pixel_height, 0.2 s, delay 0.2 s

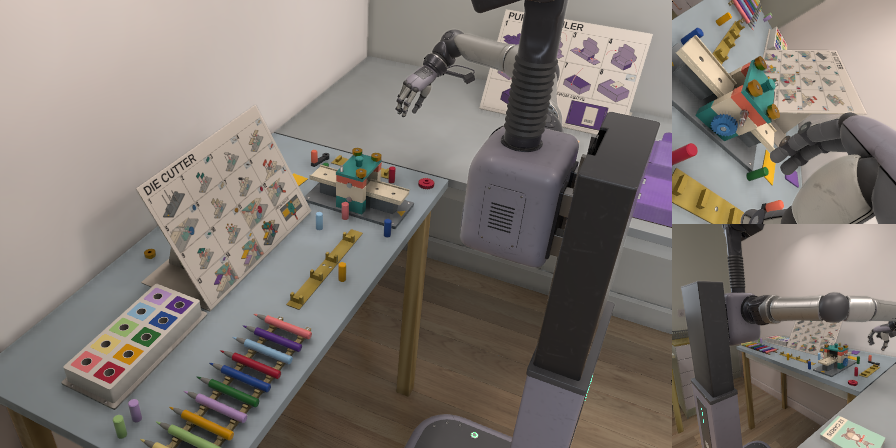R 188 839 1644, -31 95 -5, -67 -26 -70, 40, tips 12 13 105, 20 65 105, 5 66 106, -8 34 55. Base. Camera 1007, 0 59 81, 100 0 0

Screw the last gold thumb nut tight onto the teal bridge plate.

R409109168500500500499t500501500i500500500m500501500r500500500 B515505503
